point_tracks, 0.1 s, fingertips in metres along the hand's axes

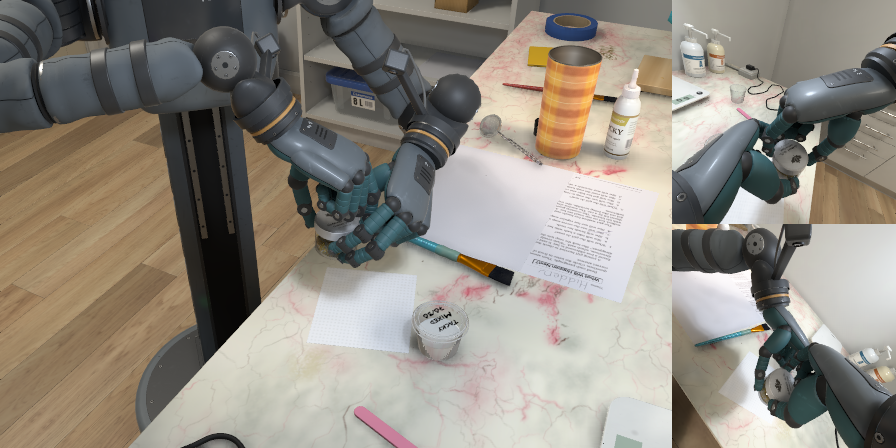R -1 -4 796, 1 81 59, 99 7 -12, 26, tips 17 20 124, 14 79 125, 6 43 68, -10 40 61, -21 40 55. L 4 13 809, -77 58 25, -18 -57 80, 42, tips 15 -18 124, 24 -75 125, 6 -75 125, -10 -42 56, -22 -41 51. Camera 594, -2 -81 -59
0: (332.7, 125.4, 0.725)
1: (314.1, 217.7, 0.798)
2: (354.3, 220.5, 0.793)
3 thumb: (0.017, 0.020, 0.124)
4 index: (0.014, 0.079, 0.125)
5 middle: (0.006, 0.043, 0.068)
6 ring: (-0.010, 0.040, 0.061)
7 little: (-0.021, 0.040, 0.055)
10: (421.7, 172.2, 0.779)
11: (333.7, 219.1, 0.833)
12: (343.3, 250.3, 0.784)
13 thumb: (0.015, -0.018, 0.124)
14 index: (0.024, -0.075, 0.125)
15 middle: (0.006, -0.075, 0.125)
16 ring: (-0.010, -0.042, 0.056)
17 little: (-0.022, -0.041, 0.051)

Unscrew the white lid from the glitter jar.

0: (332.6, 125.3, 0.724)
1: (321.0, 221.1, 0.792)
2: (348.0, 217.1, 0.798)
3 thumb: (0.018, 0.057, 0.111)
4 index: (0.020, 0.036, 0.110)
5 middle: (0.006, 0.043, 0.065)
6 ring: (-0.010, 0.041, 0.058)
7 little: (-0.021, 0.040, 0.053)
10: (420.7, 172.6, 0.779)
11: (333.9, 222.9, 0.827)
12: (340.9, 246.4, 0.790)
13 thumb: (0.017, -0.046, 0.117)
14 index: (0.023, -0.061, 0.122)
15 middle: (0.006, -0.062, 0.121)
16 ring: (-0.011, -0.043, 0.056)
17 little: (-0.021, -0.041, 0.051)
